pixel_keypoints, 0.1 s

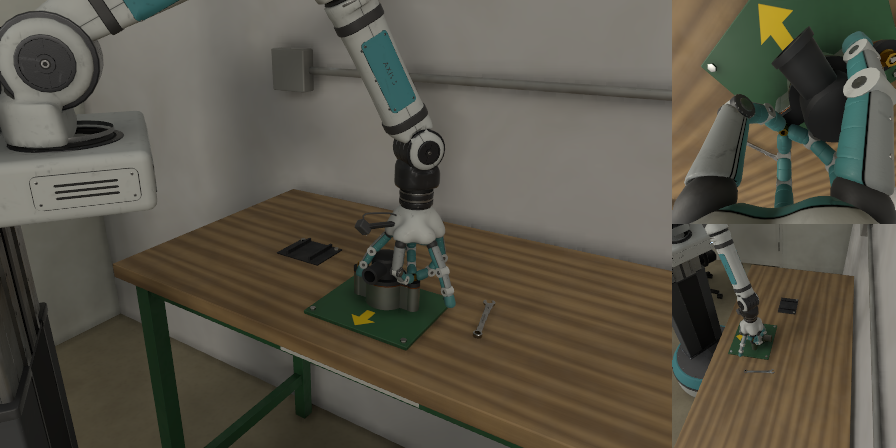R 142 104 1024, 1 93 37, 63 -29 72, 9, tips 0 -11 132, 94 -33 142, 7 10 132, -8 11 132, -93 -30 143. Base. Camera 546, -1 -93 -37

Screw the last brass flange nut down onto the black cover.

R582492498572584503579578499t500501500i500501501m500499500r501499499l499500499 B500500500
